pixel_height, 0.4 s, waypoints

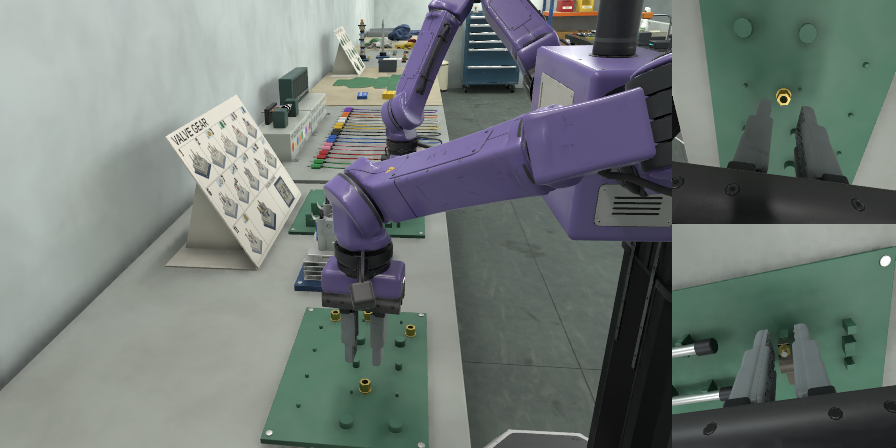R 136 463 1200, 0 100 0, -14 0 -99, 20. L 24 432 599, 0 100 0, -97 0 24, 24. Base. Camera 496, -1 39 92, 100 3 0

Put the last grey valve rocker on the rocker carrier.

R400203032500500500486 L364349064500500500500 B500500500
